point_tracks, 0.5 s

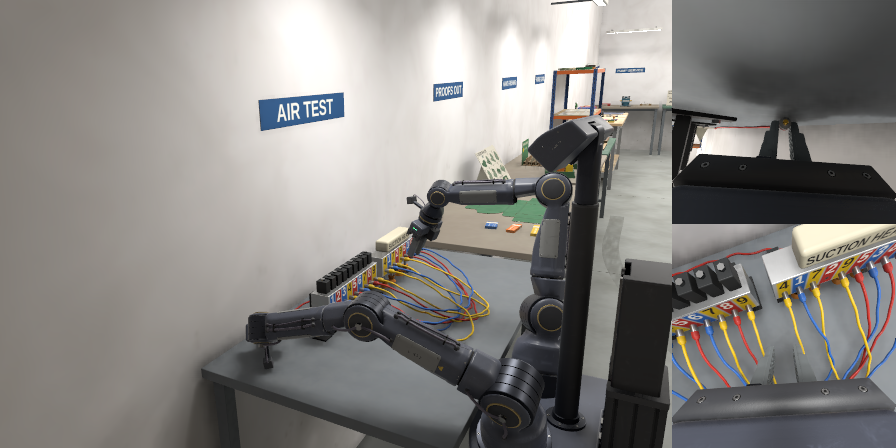R 252 88 1666, -26 80 54, 71 -22 67, 24. L -196 329 1543, -2 28 96, -100 5 -4, 13. Base. Camera 746, -4 -96 -27
0: (426.8, 220.4, 1.601)
1: (409.2, 252.3, 1.651)
2: (417.6, 248.8, 1.680)
10: (264.8, 330.4, 1.428)
11: (263.5, 333.9, 1.542)
12: (274.8, 333.3, 1.544)
base: (0.000, 0.000, 0.000)

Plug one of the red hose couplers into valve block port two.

0: (426.8, 220.4, 1.601)
1: (409.2, 252.3, 1.651)
2: (417.5, 248.8, 1.680)
10: (272.0, 329.1, 1.387)
11: (270.7, 333.0, 1.501)
12: (277.6, 332.5, 1.502)
